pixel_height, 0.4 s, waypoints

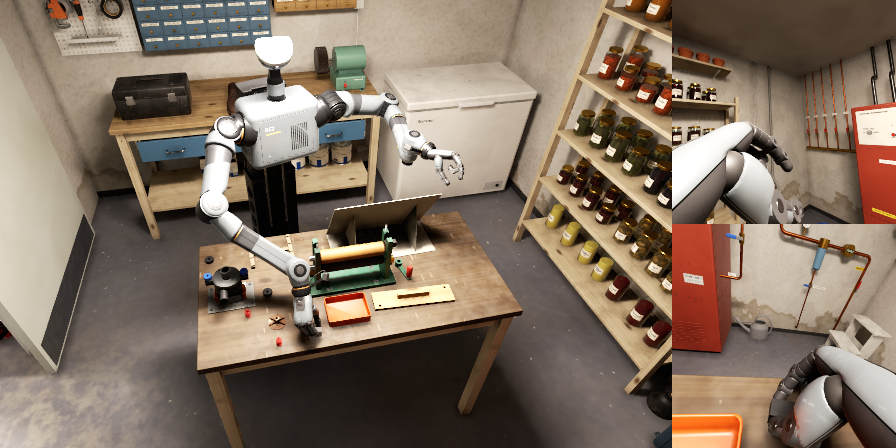R -52 1267 884, 37 93 -5, -22 4 -98, 5, tips 17 30 123, 25 60 124, 6 44 72, -13 40 65. L 421 903 1261, 27 58 -77, -80 58 15, 20, tips 17 -21 124, 26 -71 125, 6 -44 75, -13 -41 66. Base. Camera 1288, 1 66 75, 100 -1 0

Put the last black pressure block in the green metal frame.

R316328025500500500495t503517495i499484493m500500496r500500496 L453178385500500500499t500500500i500500500m500500500r500500500 B500500500
